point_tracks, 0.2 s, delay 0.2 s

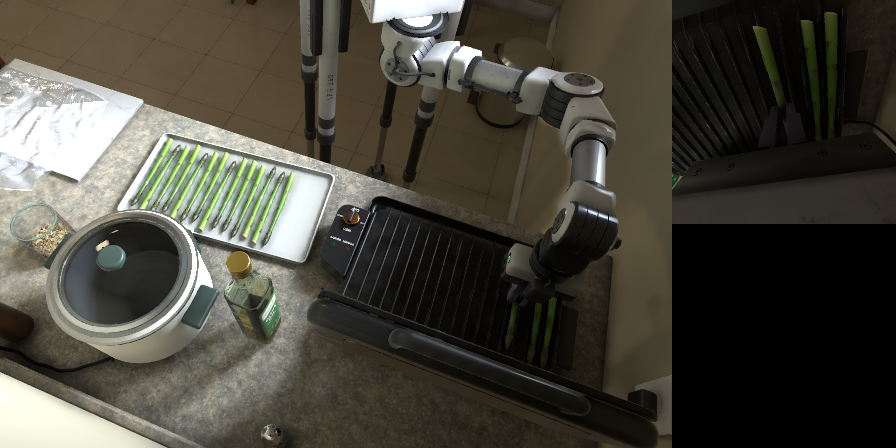R 320 127 794, -5 53 85, 94 32 -14, 9. Base. Camera 1756, 3 -49 -87
0: (548.4, 264.6, 0.692)
1: (509.1, 292.8, 0.796)
2: (525.6, 298.4, 0.792)
base: (0.000, 0.000, 0.000)

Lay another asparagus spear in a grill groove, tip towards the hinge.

0: (563.9, 272.9, 0.686)
1: (523.3, 300.7, 0.789)
2: (539.1, 306.1, 0.785)
